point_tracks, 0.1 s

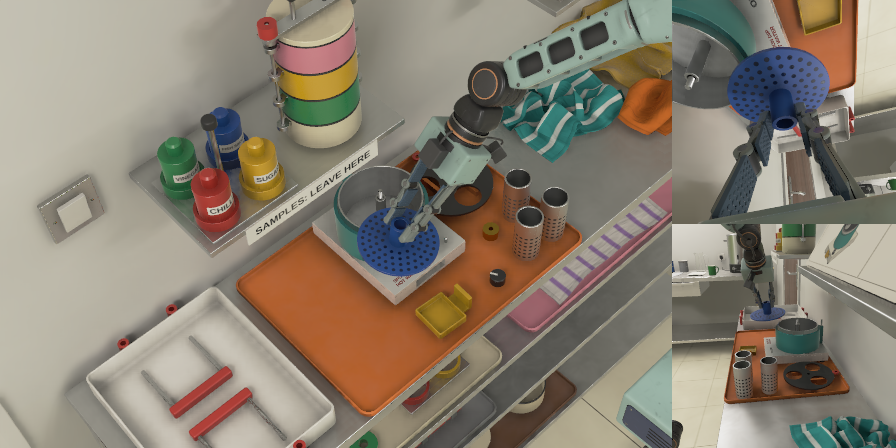R 109 -3 1615, -45 72 53, 54 69 -48, 30. Base. Camera 1474, -7 -62 -78
0: (440.8, 165.0, 1.552)
1: (393.9, 210.2, 1.627)
2: (411.6, 231.8, 1.603)
base: (0.000, 0.000, 0.000)

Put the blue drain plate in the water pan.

0: (438.4, 136.3, 1.576)
1: (392.9, 182.2, 1.652)
2: (407.5, 201.4, 1.628)
